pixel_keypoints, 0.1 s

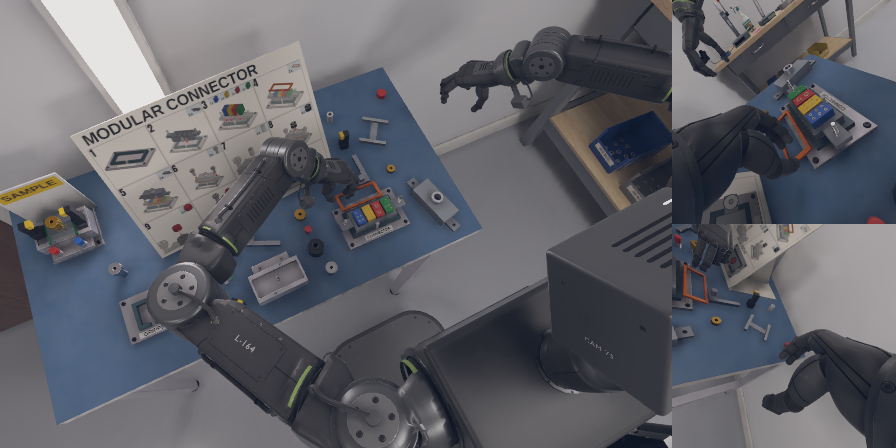R 267 -262 894, -4 35 94, -92 -39 10, 52, tips 13 7 104, 20 72 105, 5 72 105, -8 34 56, -18 33 51. L 7 -61 899, 2 47 88, -91 37 -17, 20, tips 13 -23 104, 20 -56 105, 5 -56 105, -8 -34 55, -18 -32 50. Base. Camera 1711, 4 -35 -94

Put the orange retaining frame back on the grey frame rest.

R642259500637326500607310500t500500500i500500500m500500500r500500500l501500499 L502407500495460501510453499t499500500m500500500r499500500l500499500 B500500500
